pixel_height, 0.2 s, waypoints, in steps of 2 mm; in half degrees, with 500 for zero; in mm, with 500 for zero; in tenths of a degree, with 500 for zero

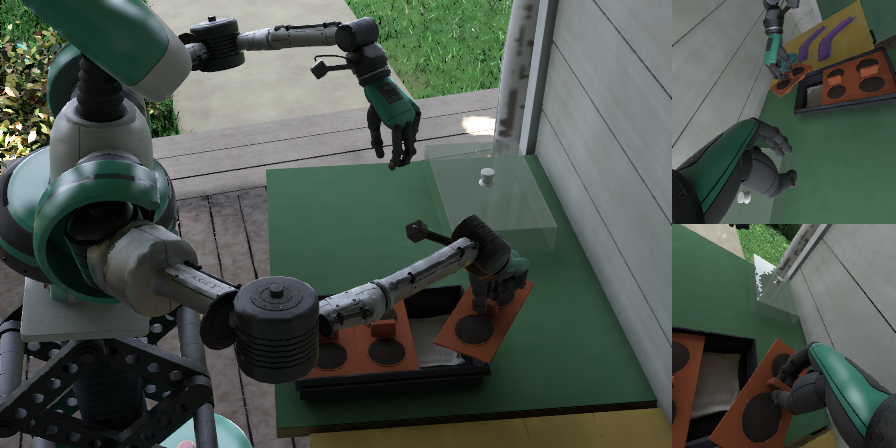R 226 924 998, 2 100 -1, 47 0 88, 7, tips 15 32 125, 21 55 122, 5 54 119, -10 40 66, -22 39 59. L 87 855 1306, 0 100 0, -64 0 77, 26, tips 15 -27 124, 24 -67 125, 6 -67 125, -10 -40 66, -21 -39 59. Base. Camera 1856, 0 61 79, 100 1 0

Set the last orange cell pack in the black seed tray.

R452296463500450501493t500510497i500495498m500496498r500500500l500500500 L387156501499501500499t499500500i500500500m500500500r500500500l500500500 B500500500
